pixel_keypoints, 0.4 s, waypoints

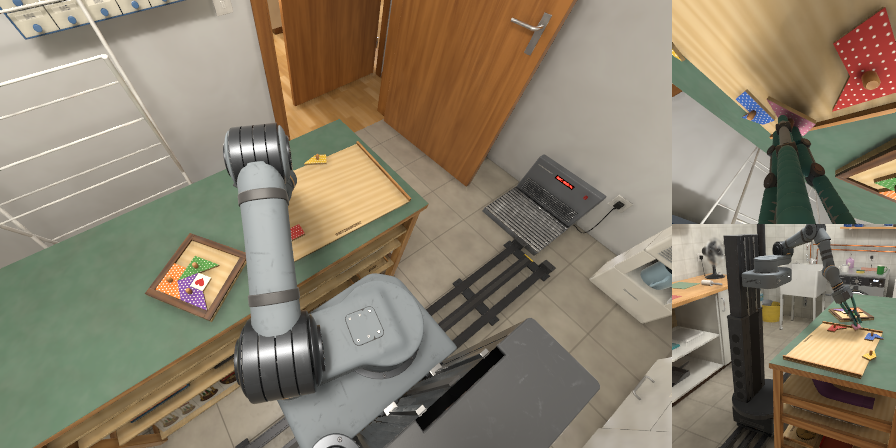R -224 -74 967, -30 7 95, 47 88 9, 17. Base. Camera 840, 0 -54 -84

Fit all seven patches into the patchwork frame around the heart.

R432448475427452478432463477 B500500500
